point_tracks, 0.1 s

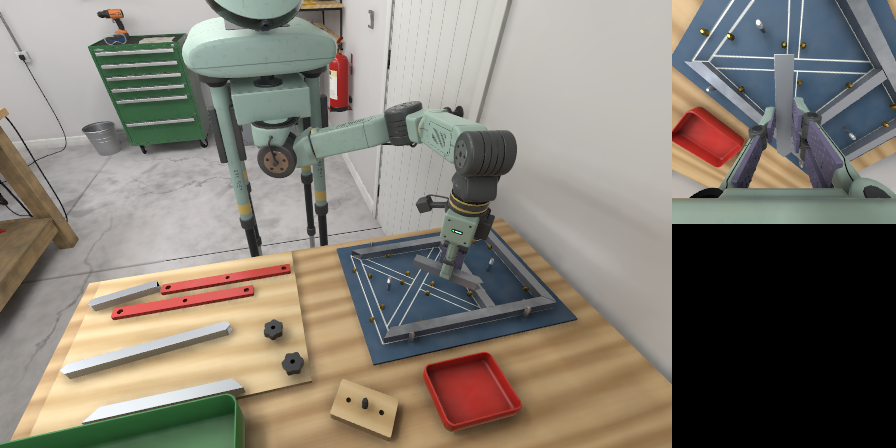R 226 84 639, 1 78 63, 51 -54 66, 19. Base. Camera 1428, -2 -78 -63
0: (462.4, 217.7, 0.564)
1: (445.0, 271.3, 0.626)
2: (450.5, 258.9, 0.652)
base: (0.000, 0.000, 0.000)

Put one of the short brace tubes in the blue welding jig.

0: (471.3, 227.6, 0.578)
1: (455.1, 276.0, 0.646)
2: (457.9, 269.8, 0.659)
